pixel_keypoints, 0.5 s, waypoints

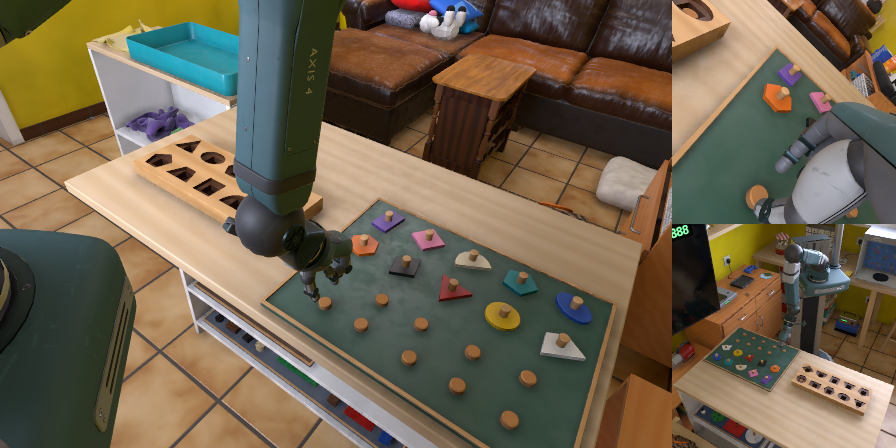R -17 98 671, -5 76 64, 67 -45 59, 18, tips 15 24 124, 15 70 126, 6 44 74. Base. Camera 559, 5 -77 -64

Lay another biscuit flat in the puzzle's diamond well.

R491523518482614518495597513t500501500i500499500m500500500 B500500500
